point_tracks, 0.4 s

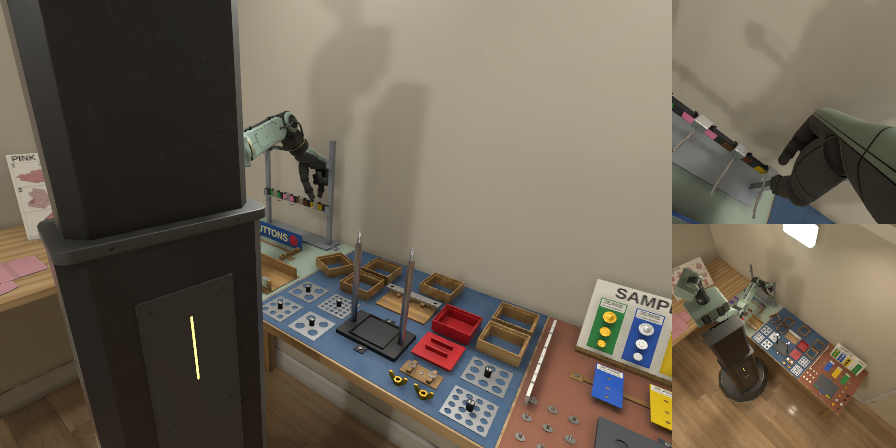R -68 -103 1267, 10 97 21, 67 -22 71, 8, tips 19 36 148, 21 75 150, 8 52 81, -13 49 73. Base. Camera 552, 4 -93 -36
0: (311.0, 157.2, 1.242)
1: (312.1, 193.5, 1.257)
2: (318.0, 192.1, 1.277)
3: (0.019, 0.036, 0.148)
4: (0.021, 0.075, 0.150)
5: (0.008, 0.052, 0.081)
6: (-0.013, 0.049, 0.073)
base: (0.000, 0.000, 0.000)

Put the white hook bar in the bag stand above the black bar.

0: (290.6, 145.7, 1.237)
1: (294.8, 182.0, 1.255)
2: (299.0, 180.6, 1.278)
3: (0.020, 0.036, 0.148)
5: (0.008, 0.050, 0.087)
6: (-0.013, 0.049, 0.079)
